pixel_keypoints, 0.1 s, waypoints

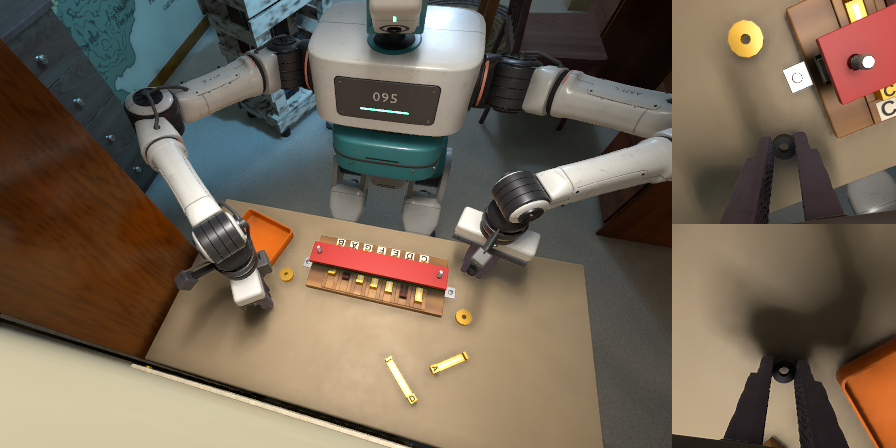R -151 153 724, 8 52 85, -34 -79 51, 21. L 291 94 723, 8 52 85, -86 -39 32, 21. Base. Camera 715, -7 -52 -85

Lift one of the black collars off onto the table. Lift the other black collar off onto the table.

R414577521431616525429603510 L651530519629566512638572521 B500500500
